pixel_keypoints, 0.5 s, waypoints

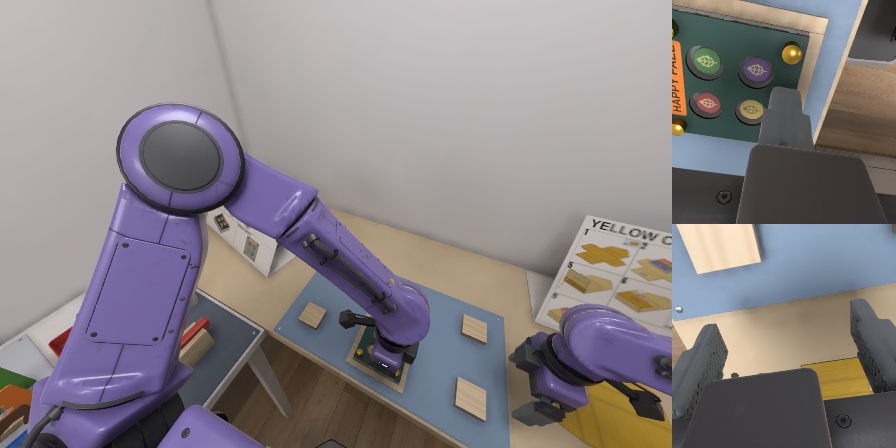R 358 313 433, 0 77 64, 47 -57 68, 94. L 104 294 483, 0 77 64, -47 57 -68, 0. Base. Camera 590, 0 -77 -64

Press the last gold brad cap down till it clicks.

R723706502686791501680697501 L527648564521691555524679553 B500500500
